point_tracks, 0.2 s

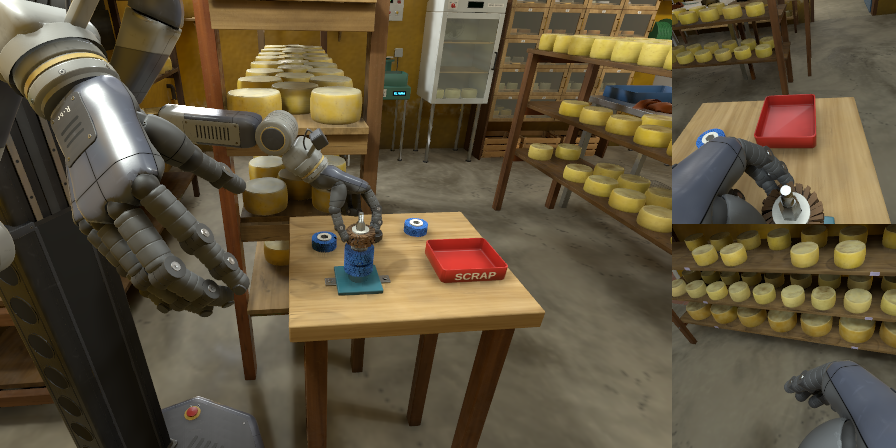R -84 2 309, 61 51 60, 15 67 -73, 96, tips 15 -12 123, 21 106 124, 4 106 125, -13 107 122, -28 104 102. L 44 13 741, 21 98 7, -87 22 -44, 48, tips 15 -15 124, 24 -79 125, 5 -78 125, -10 -40 62, -21 -39 56. Base. Camera 485, 2 -88 -48
0: (78.0, 126.6, 0.237)
1: (232.8, 182.7, 0.351)
2: (226.5, 282.5, 0.267)
3: (0.015, -0.012, 0.123)
4: (0.021, 0.106, 0.124)
5: (0.004, 0.106, 0.125)
6: (-0.013, 0.107, 0.122)
7: (-0.028, 0.104, 0.102)
10: (345.1, 168.3, 0.732)
11: (342.8, 234.0, 0.726)
12: (372.9, 225.9, 0.756)
13: (0.015, -0.015, 0.124)
14: (0.024, -0.079, 0.125)
15: (0.005, -0.078, 0.125)
16: (-0.010, -0.040, 0.062)
17: (-0.021, -0.039, 0.056)
base: (0.000, 0.000, 0.000)

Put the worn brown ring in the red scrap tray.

0: (78.1, 126.5, 0.237)
1: (232.9, 182.7, 0.351)
2: (226.7, 282.3, 0.267)
10: (345.9, 154.2, 0.719)
11: (347.0, 220.2, 0.716)
12: (371.0, 214.2, 0.739)
13: (0.020, -0.062, 0.107)
14: (0.022, -0.054, 0.119)
15: (0.006, -0.054, 0.117)
16: (-0.010, -0.040, 0.060)
17: (-0.020, -0.040, 0.054)
